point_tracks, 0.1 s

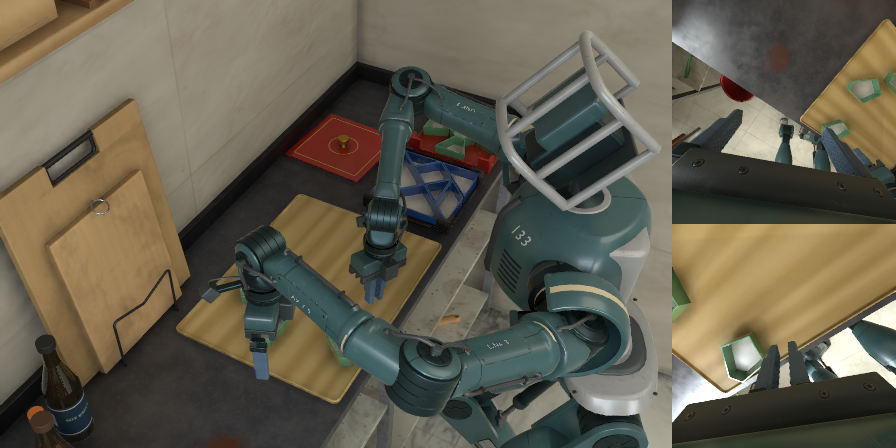R 78 147 1677, -6 78 62, 80 -33 49, 13. L -109 195 1330, 0 75 66, 12 -66 74, 110. Base. Camera 1301, 0 -75 -66
0: (378.6, 249.9, 1.602)
1: (366.6, 297.2, 1.669)
2: (379.2, 291.2, 1.685)
10: (263.8, 291.4, 1.251)
11: (275.0, 312.6, 1.378)
12: (260.9, 373.8, 1.282)
base: (0.000, 0.000, 0.000)

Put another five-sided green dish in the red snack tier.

0: (369.2, 266.6, 1.575)
1: (358.0, 315.2, 1.639)
2: (369.5, 307.9, 1.658)
10: (263.7, 291.5, 1.250)
11: (274.9, 312.7, 1.378)
12: (260.9, 373.9, 1.282)
